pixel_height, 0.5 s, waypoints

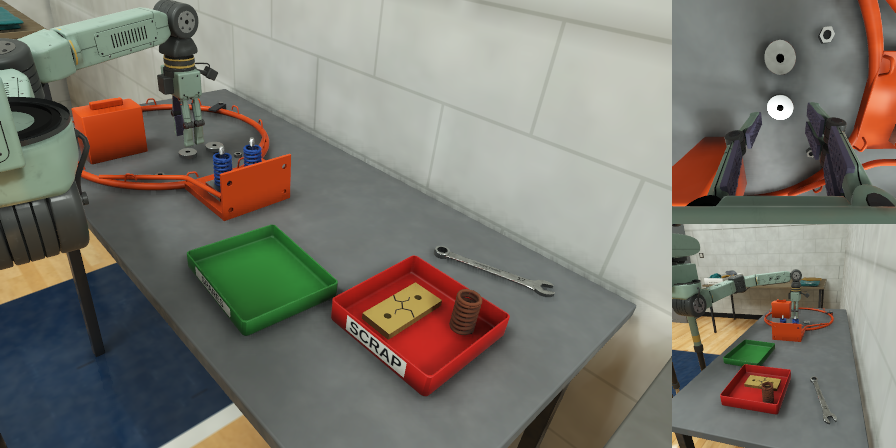R -310 472 1090, 0 100 -1, 67 -1 -75, 57. Base. Camera 536, 4 54 84, 100 -7 0

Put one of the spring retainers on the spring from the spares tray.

R186147023501500500500 B500500500
